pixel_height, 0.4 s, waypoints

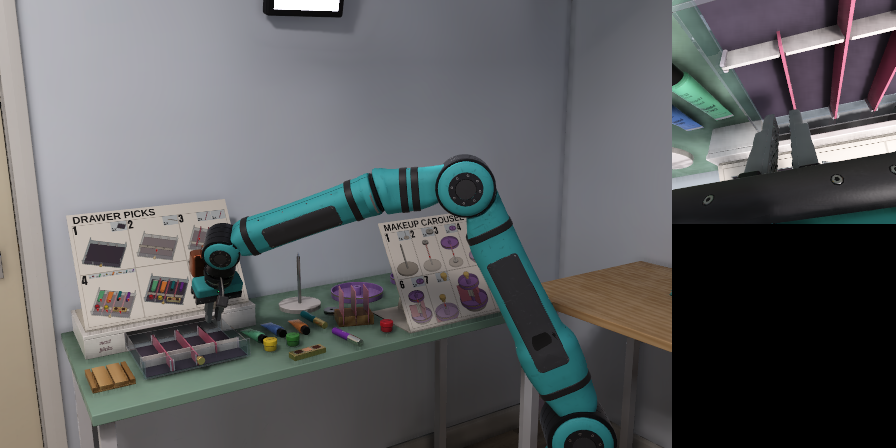R -314 533 1507, -23 88 42, -87 0 -49, 13. Base. Camera 618, 0 20 98, 100 2 0

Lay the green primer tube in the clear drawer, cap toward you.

R255308104498495499530 B500500500
